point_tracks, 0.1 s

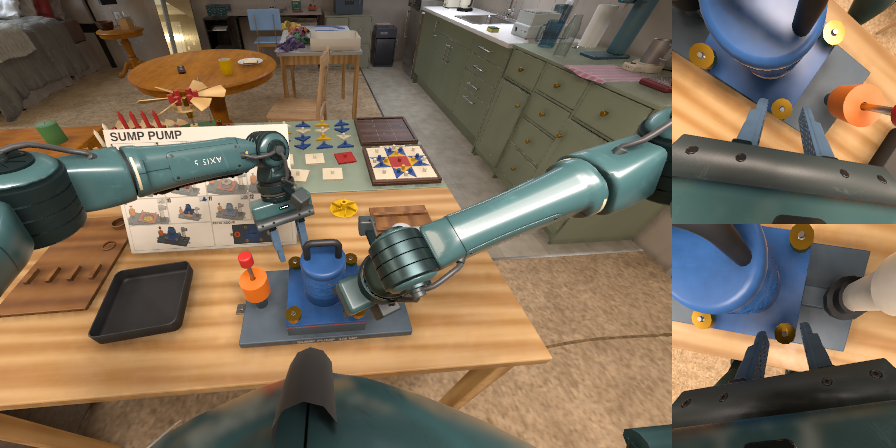R 42 135 489, -15 46 88, 90 -31 32, 40. L -89 55 567, 15 89 43, -89 31 -32, 40. Base. Camera 549, 0 -72 -70
0: (378.3, 280.7, 0.384)
1: (344.0, 305.7, 0.479)
2: (373.0, 292.4, 0.498)
10: (278.0, 195.8, 0.515)
11: (278.2, 254.8, 0.558)
12: (305.5, 245.0, 0.577)
base: (0.000, 0.000, 0.000)

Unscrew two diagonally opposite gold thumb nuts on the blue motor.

0: (378.0, 284.2, 0.386)
1: (343.9, 308.4, 0.482)
2: (372.8, 295.2, 0.501)
10: (278.1, 198.4, 0.521)
11: (278.3, 256.6, 0.563)
12: (305.3, 246.8, 0.582)
